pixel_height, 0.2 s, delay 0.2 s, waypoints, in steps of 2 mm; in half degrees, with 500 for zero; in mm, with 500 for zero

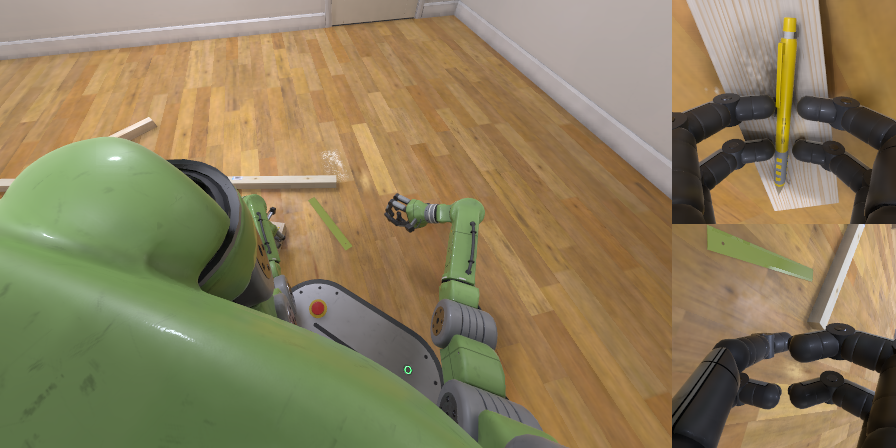R 184 679 424, -68 63 38, -42 -76 50, 0, tips 0 0 146, 18 11 108, -18 11 108, -18 -11 108. L -265 834 386, 0 100 0, 93 0 -37, 14, tips 18 16 129, 18 -14 129, -18 -14 129, -18 15 129. Camera 874, 0 87 49, 100 0 0

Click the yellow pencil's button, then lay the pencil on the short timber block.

R387213098501501501500t500500501i500500500m500500500r500500500 L270241020500500500516t500506501i500491501m500491501r500511501
